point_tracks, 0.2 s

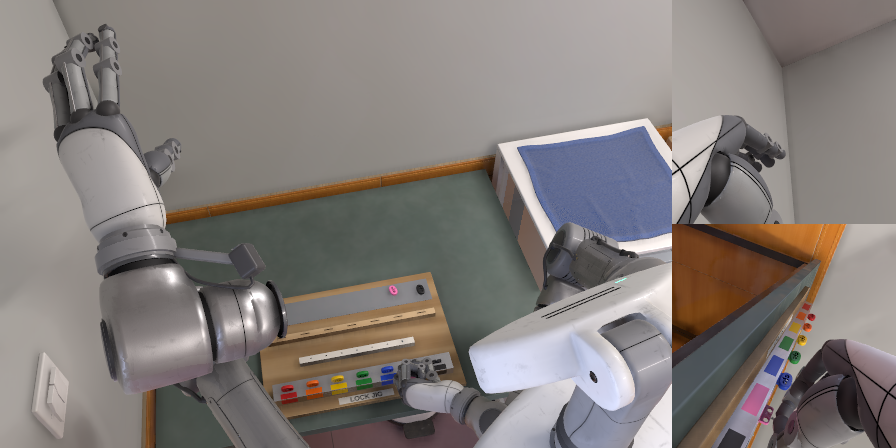R 150 271 1307, -13 -52 84, -98 19 -4, 0, tips 19 46 123, 20 56 123, 7 48 68, -11 47 61. L -183 -118 622, -3 -64 77, 44 68 58, 104, tips 9 10 133, 25 -112 135, 6 -113 135, -11 -113 131. Base. Camera 1235, -8 -65 -76
0: (426.4, 406.8, 1.206)
1: (416.4, 359.7, 1.308)
2: (406.4, 361.7, 1.307)
3: (0.019, 0.046, 0.123)
4: (0.020, 0.056, 0.123)
5: (0.007, 0.048, 0.068)
6: (-0.011, 0.047, 0.061)
10: (109.2, 170.8, 0.530)
11: (177.5, 146.0, 0.658)
12: (96.3, 40.8, 0.586)
13: (0.009, 0.010, 0.133)
14: (0.025, -0.112, 0.135)
15: (0.006, -0.113, 0.135)
16: (-0.011, -0.113, 0.131)
base: (0.000, 0.000, 0.000)

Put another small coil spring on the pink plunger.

0: (426.5, 407.1, 1.208)
1: (416.6, 360.1, 1.309)
2: (406.3, 362.1, 1.308)
3: (0.021, 0.065, 0.113)
4: (0.023, 0.040, 0.113)
10: (108.9, 170.8, 0.530)
11: (177.3, 146.1, 0.659)
12: (96.1, 40.9, 0.586)
